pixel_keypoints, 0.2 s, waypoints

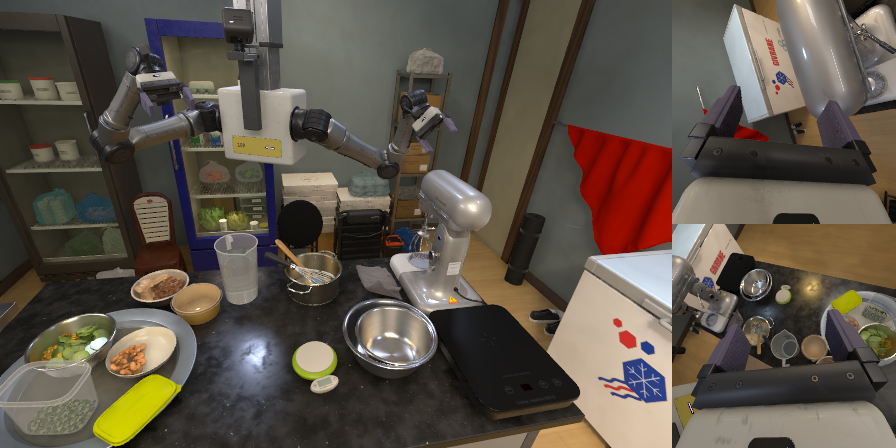R -440 -316 871, 58 76 -28, -75 36 -56, 94. L 362 -295 1132, 48 84 -25, -59 52 62, 94. Base. Camera 1569, 4 -89 -45

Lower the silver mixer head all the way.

done
